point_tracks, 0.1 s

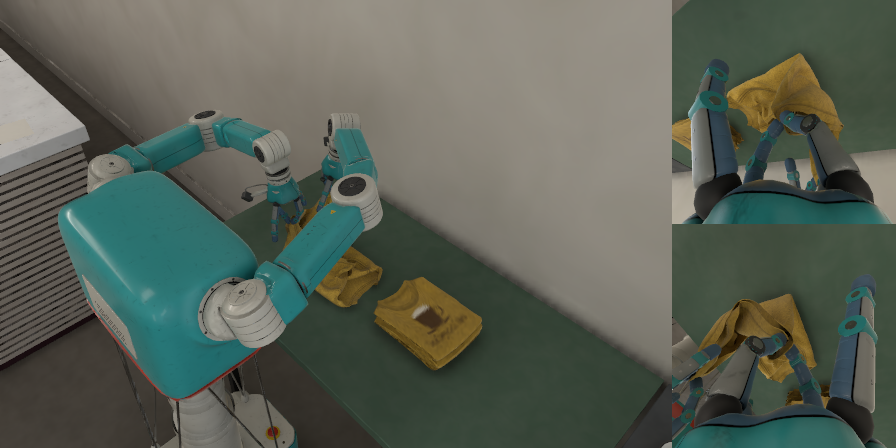R -7 -87 1516, -12 69 71, 89 39 -23, 0, tips 0 -6 124, 85 0 118, 0 7 122, -83 0 119. L -118 -11 1435, 15 78 61, -89 -16 43, 0, tips 0 3 123, 75 0 122, 0 -9 121, -75 0 122. Base. Camera 1929, -1 -74 -67
0: (338.1, 156.4, 1.431)
1: (329.1, 189.5, 1.518)
2: (335.7, 192.3, 1.514)
3: (0.000, -0.006, 0.124)
4: (0.085, 0.000, 0.118)
5: (0.000, 0.007, 0.122)
6: (-0.083, 0.000, 0.119)
10: (279.1, 180.2, 1.362)
11: (285.6, 218.2, 1.440)
12: (292.3, 219.5, 1.431)
13: (0.000, 0.003, 0.123)
14: (0.075, 0.000, 0.122)
15: (0.000, -0.009, 0.121)
16: (-0.075, 0.000, 0.122)
base: (0.000, 0.000, 0.000)

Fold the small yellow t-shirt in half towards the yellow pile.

0: (341.0, 156.1, 1.426)
1: (332.6, 189.6, 1.513)
2: (339.2, 192.3, 1.508)
3: (0.000, 0.020, 0.103)
4: (0.085, 0.000, 0.117)
5: (0.000, -0.026, 0.093)
6: (-0.086, 0.000, 0.117)
10: (279.2, 182.5, 1.351)
11: (285.1, 220.6, 1.429)
12: (291.9, 222.0, 1.420)
13: (0.000, -0.022, 0.103)
14: (0.076, 0.000, 0.122)
15: (0.000, 0.023, 0.096)
